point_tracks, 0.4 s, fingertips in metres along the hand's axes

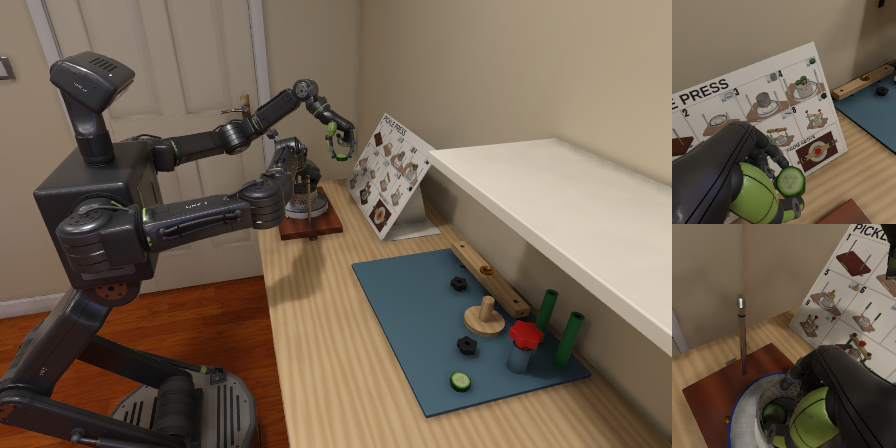R -119 -124 1298, -30 63 72, 72 -35 60, 25, tips 15 18 124, 15 72 125, 6 44 72, -10 40 64, -21 39 58. L 20 -214 1221, 3 100 8, -100 4 -7, 21, tips 15 -20 124, 15 -69 125, 6 -44 72, -10 -41 64, -21 -39 58. Base. Camera 637, -1 -87 -50
0: (307.3, 157.0, 1.211)
1: (292.8, 186.6, 1.284)
2: (303.5, 182.6, 1.311)
3 thumb: (0.015, 0.018, 0.124)
4 index: (0.015, 0.072, 0.125)
5 middle: (0.006, 0.044, 0.072)
6 ring: (-0.010, 0.040, 0.064)
7 little: (-0.021, 0.039, 0.058)
10: (340.3, 112.7, 1.211)
11: (334.8, 153.0, 1.220)
12: (348.4, 152.6, 1.222)
13 thumb: (0.015, -0.020, 0.124)
14 index: (0.015, -0.069, 0.125)
15 middle: (0.006, -0.044, 0.072)
16 ring: (-0.010, -0.041, 0.064)
17 little: (-0.021, -0.039, 0.058)
base: (0.000, 0.000, 0.000)

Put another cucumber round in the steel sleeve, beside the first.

0: (307.3, 156.1, 1.210)
1: (292.6, 185.9, 1.283)
2: (303.5, 181.9, 1.310)
3 thumb: (0.015, 0.019, 0.124)
4 index: (0.015, 0.074, 0.125)
5 middle: (0.006, 0.044, 0.073)
6 ring: (-0.010, 0.040, 0.065)
10: (340.3, 112.7, 1.211)
11: (335.4, 153.0, 1.220)
12: (347.7, 152.6, 1.222)
13 thumb: (0.015, -0.022, 0.124)
14 index: (0.015, -0.067, 0.125)
